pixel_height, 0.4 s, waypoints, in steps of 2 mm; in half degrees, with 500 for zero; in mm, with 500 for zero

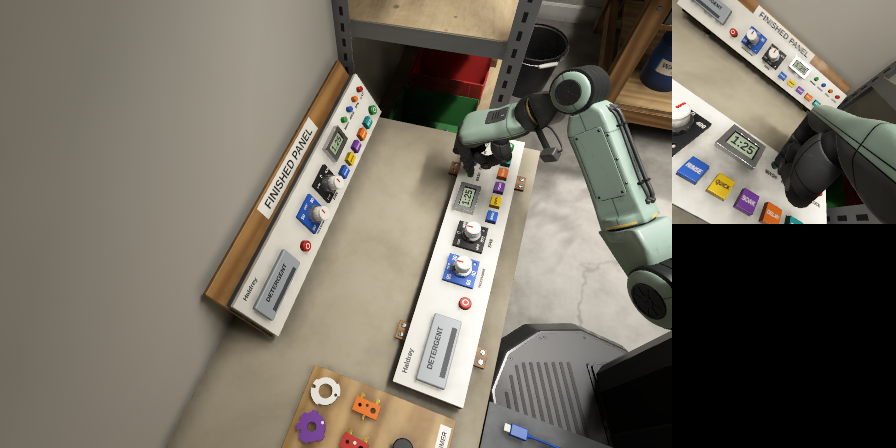R 216 741 567, -2 100 1, -93 -2 37, 0, tips 27 53 97, 23 59 149, 8 52 90, -14 49 80. Camera 1646, -9 85 51, 99 10 0

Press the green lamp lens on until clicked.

R477163458498500498500t501501500i500497499m500500499r500500500
